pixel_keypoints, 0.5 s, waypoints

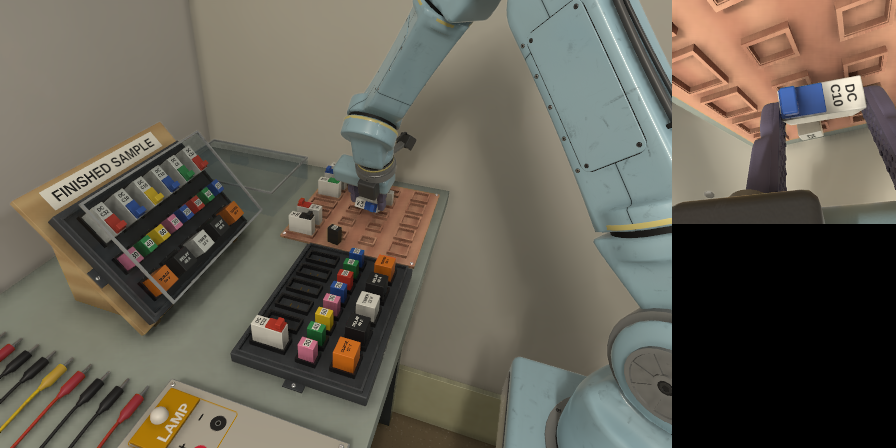R 81 -40 839, 13 60 79, -88 -30 37, 45. Base. Camera 1351, 1 -82 -57

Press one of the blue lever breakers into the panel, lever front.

R572388511570490457544475462
